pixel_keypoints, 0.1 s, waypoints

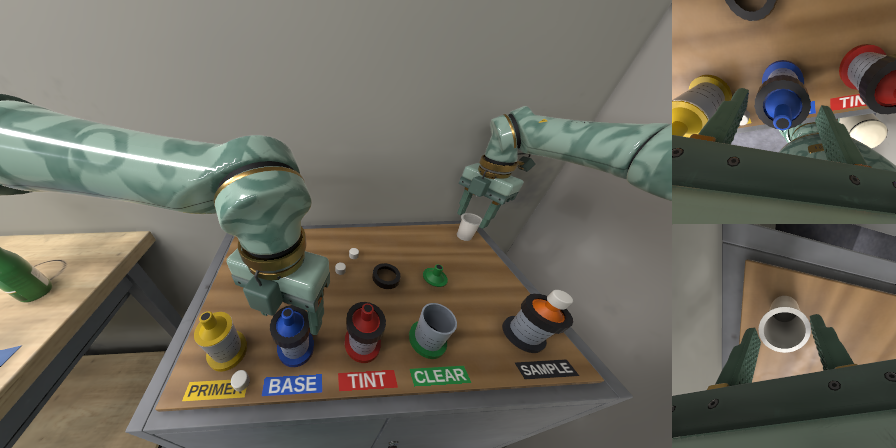R 352 -20 575, 0 79 62, 48 54 -69, 53. L -67 133 330, 0 78 62, 94 22 -28, 72. Base. Camera 418, 0 -79 -62

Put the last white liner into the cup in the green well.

R656423499624477494647498504 L445533504474631517440611489 B500500500
